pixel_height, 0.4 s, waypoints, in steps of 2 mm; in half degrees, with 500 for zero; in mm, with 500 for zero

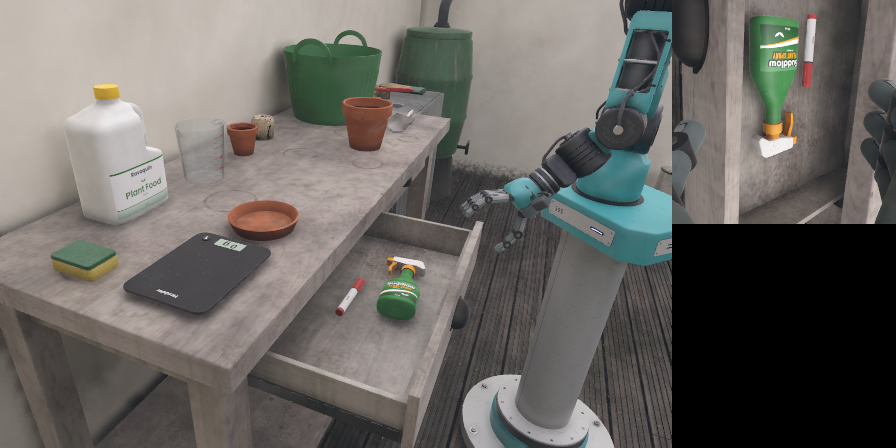R 313 437 845, -72 69 -7, -69 -70 17, 91, tips 0 -54 122, 19 52 123, 0 52 123, -19 53 123. Camera 1361, 1 46 89, 100 -3 0

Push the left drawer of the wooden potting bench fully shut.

R519252440512515501501t500499500i500500500m500500500r500500500
